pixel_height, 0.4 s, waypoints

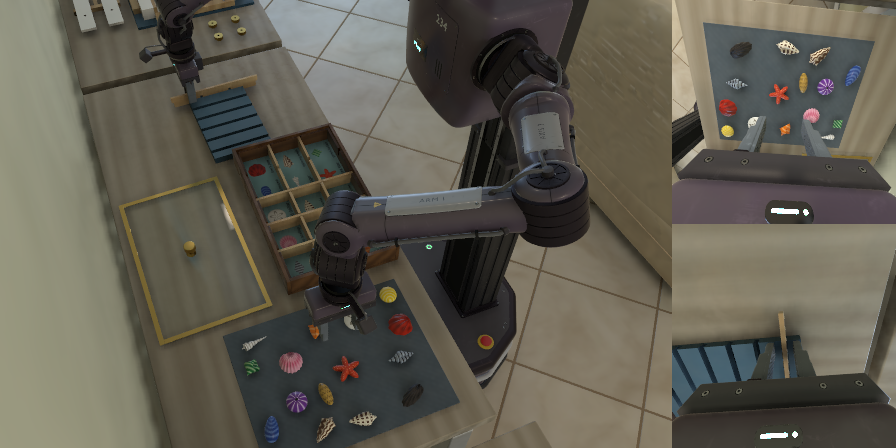R -378 1163 1350, 0 100 0, -40 0 92, 26. L 11 1034 583, 0 100 0, -93 0 -37, 50. Base. Camera 1198, 0 79 62, 100 0 0

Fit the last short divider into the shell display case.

R189093035500500500474 L339327164500498500500 B500501500
